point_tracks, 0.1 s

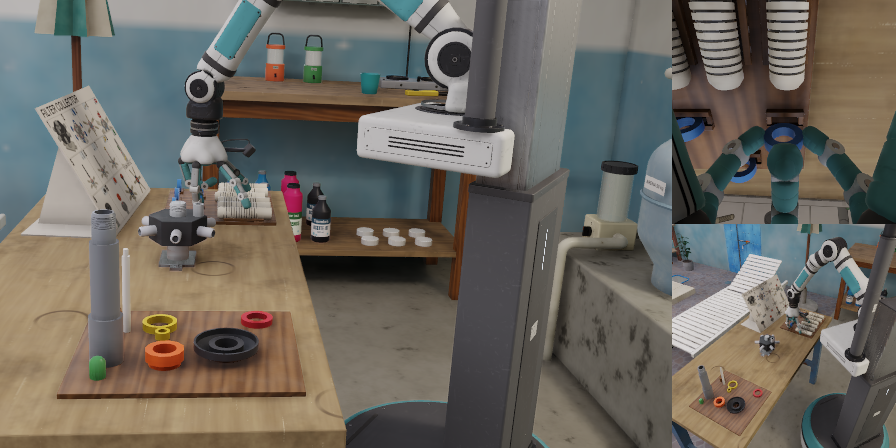R -293 -50 1750, -6 96 27, -73 15 -67, 92, tips 0 -119 127, 110 -36 130, 13 18 146, 13 -17 93, -22 -7 147. Base. Camera 482, 6 -96 -27
0: (203.0, 146.7, 1.717)
1: (223.1, 197.1, 1.788)
2: (180.5, 203.6, 1.713)
3: (0.000, -0.119, 0.127)
4: (0.110, -0.036, 0.130)
5: (0.013, 0.018, 0.146)
6: (0.013, -0.017, 0.093)
7: (-0.022, -0.007, 0.147)
base: (0.000, 0.000, 0.000)

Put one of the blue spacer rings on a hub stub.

0: (205.1, 136.3, 1.678)
1: (223.6, 188.8, 1.742)
2: (184.4, 193.8, 1.680)
4: (0.112, -0.036, 0.129)
5: (0.006, 0.012, 0.142)
6: (0.013, -0.016, 0.093)
7: (-0.015, -0.003, 0.143)
